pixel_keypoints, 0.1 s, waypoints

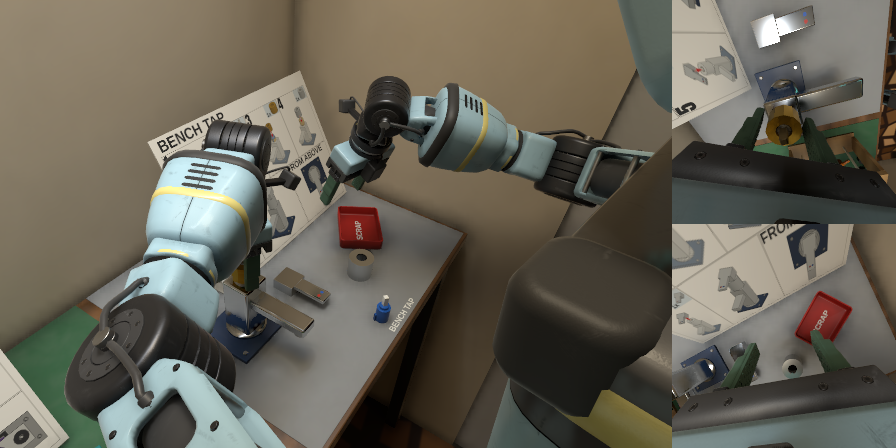R 12 -64 884, -32 56 76, 72 -38 58, 72. L -141 69 725, -9 78 62, 49 58 -66, 54. Base. Camera 654, 9 -78 -62

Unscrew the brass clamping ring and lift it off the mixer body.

R529383500 L405471501400590493416541506 B500500500
